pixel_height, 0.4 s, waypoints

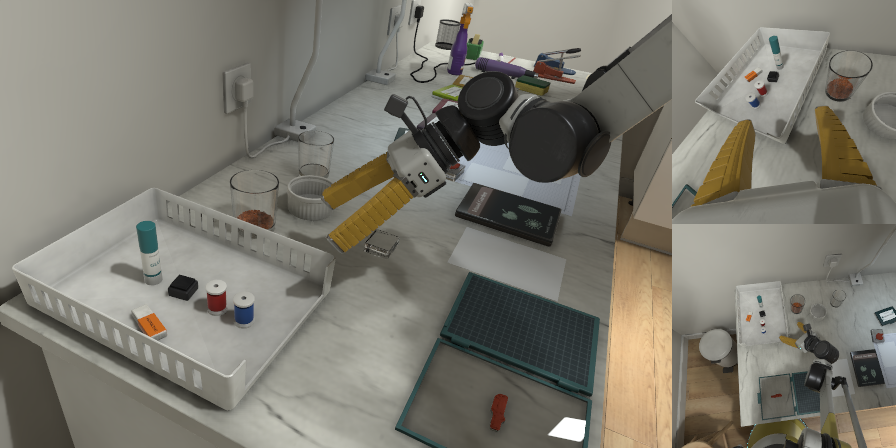R 27 395 602, -74 66 -9, -10 2 100, 89. Camera 509, 5 55 83, 100 -9 0

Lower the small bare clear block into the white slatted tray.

R400213094502538494499
